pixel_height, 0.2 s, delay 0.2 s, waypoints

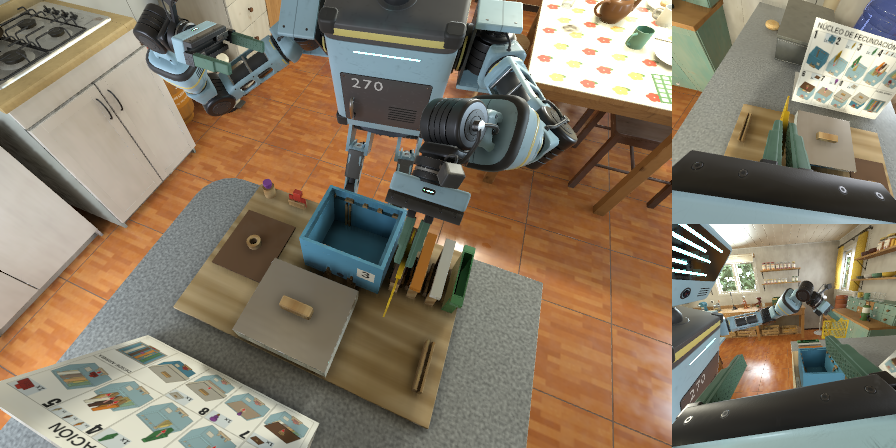R -194 364 641, 92 7 -39, -38 -16 -91, 110. L 99 456 235, -31 65 -69, -92 -1 40, 7. Base. Camera 743, -2 84 55, 100 2 0

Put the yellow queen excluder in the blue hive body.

R242055379 L369214287498501501493
